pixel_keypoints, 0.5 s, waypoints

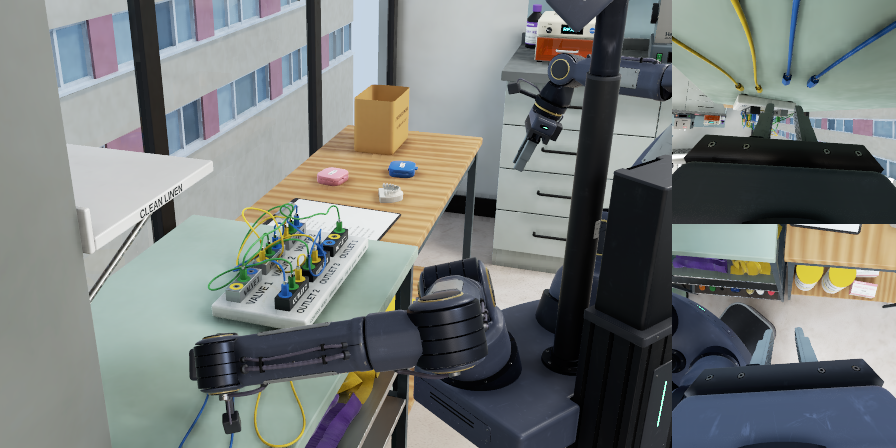R 407 -137 1743, -36 83 43, 17 -40 90, 30. L -171 227 1295, -6 16 99, -100 3 -7, 28. Base. Camera 788, -1 -92 -40

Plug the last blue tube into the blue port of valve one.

R707335500 L390740520383737519412736518 B500500500
